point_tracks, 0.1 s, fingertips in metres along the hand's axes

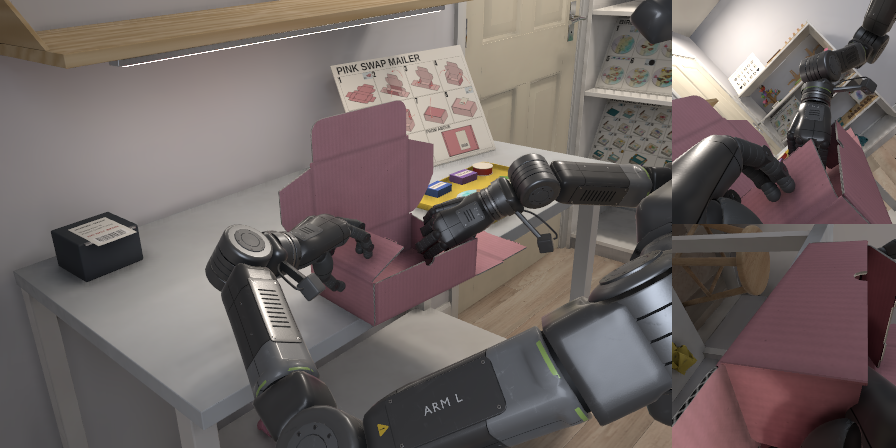R 169 47 1211, -43 39 81, -79 28 -55, 0, tips 15 39 124, 22 52 126, 6 52 124, -10 43 56, -22 42 51. L 23 65 1020, 40 50 77, -55 80 -23, 49, tips 15 -14 125, 24 -78 125, 6 -79 125, -10 -40 66, -21 -39 59. Base. Camera 549, -5 -92 -39
0: (467.6, 223.0, 1.113)
1: (432.3, 247.1, 1.216)
2: (424.4, 250.4, 1.205)
3 thumb: (0.015, 0.039, 0.124)
4 index: (0.022, 0.052, 0.126)
5 middle: (0.006, 0.052, 0.124)
6 ring: (-0.010, 0.043, 0.056)
7 little: (-0.022, 0.042, 0.051)
10: (316.7, 226.7, 0.928)
11: (337.6, 284.3, 1.012)
12: (362.4, 247.4, 1.028)
13 thumb: (0.015, -0.014, 0.125)
14 index: (0.024, -0.078, 0.125)
15 middle: (0.006, -0.079, 0.125)
16 ring: (-0.010, -0.040, 0.066)
17 little: (-0.021, -0.039, 0.059)
base: (0.000, 0.000, 0.000)

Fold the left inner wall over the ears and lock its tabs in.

0: (467.3, 227.3, 1.116)
1: (432.1, 250.9, 1.220)
2: (424.3, 254.2, 1.209)
3 thumb: (0.020, 0.059, 0.116)
4 index: (0.020, 0.040, 0.120)
5 middle: (0.006, 0.050, 0.123)
7 little: (-0.021, 0.041, 0.051)
10: (317.4, 229.9, 0.937)
11: (339.6, 286.5, 1.020)
12: (365.5, 249.5, 1.034)
13 thumb: (0.015, -0.014, 0.124)
14 index: (0.024, -0.079, 0.125)
